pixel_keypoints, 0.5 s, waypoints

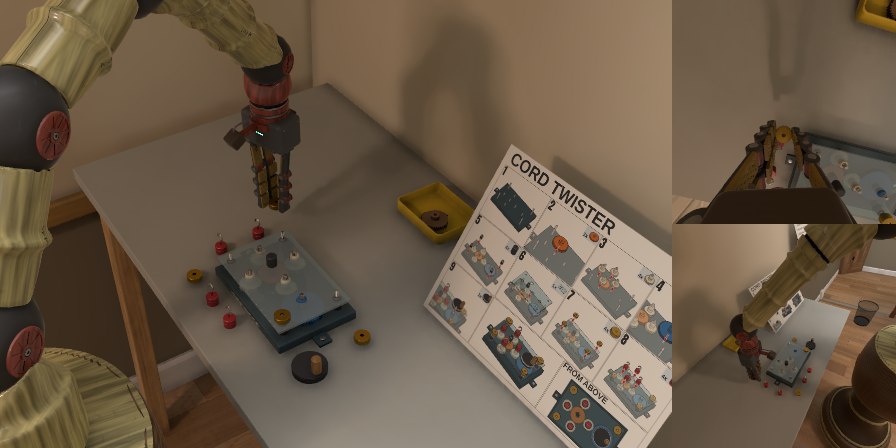R -105 -47 1567, 1 76 65, 76 41 -50, 24. Base. Camera 1034, -1 -77 -64

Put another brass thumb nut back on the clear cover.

R437377488436460483446463494 B500500500
